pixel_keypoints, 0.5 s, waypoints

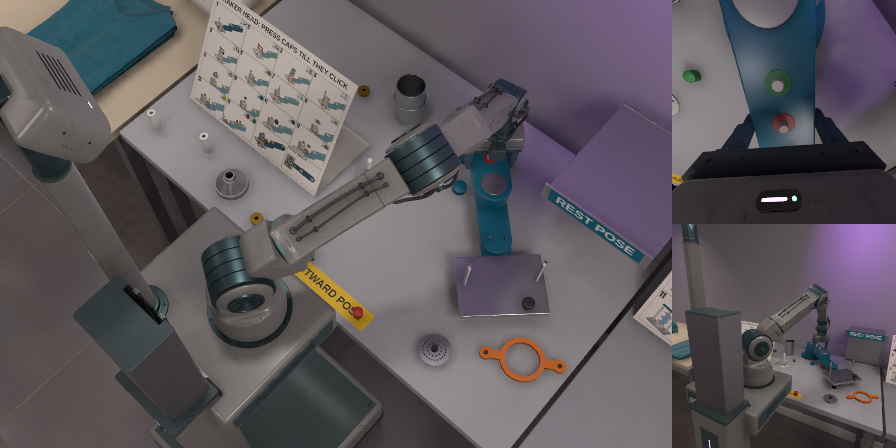R 335 -135 1699, 3 46 89, 100 -2 -3, 80. Base. Camera 1555, -3 -46 -89

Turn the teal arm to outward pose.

R635355502608394506647412498 B500500500
